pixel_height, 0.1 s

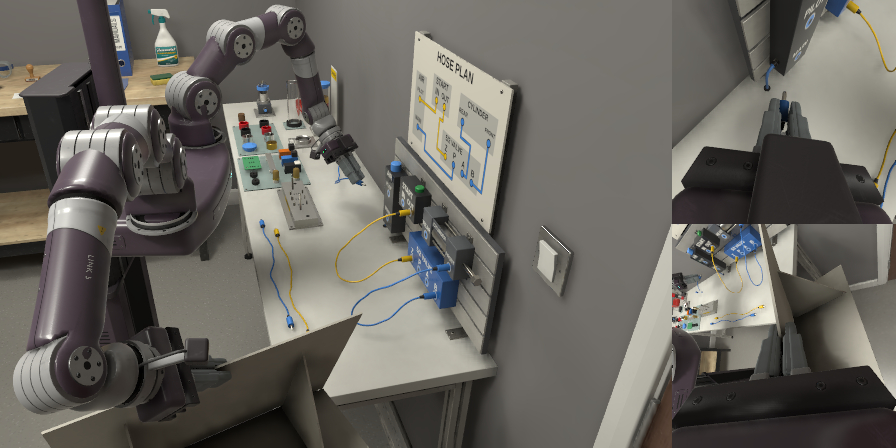R -155 538 530, 47 62 62, 38 49 -78, 7. L 59 708 1448, 52 68 -51, -71 1 -71, 13. Base. Camera 847, 0 51 86, 100 0 0

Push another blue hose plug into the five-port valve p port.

R214371310501500500493 L355174170499489500487 B500500500
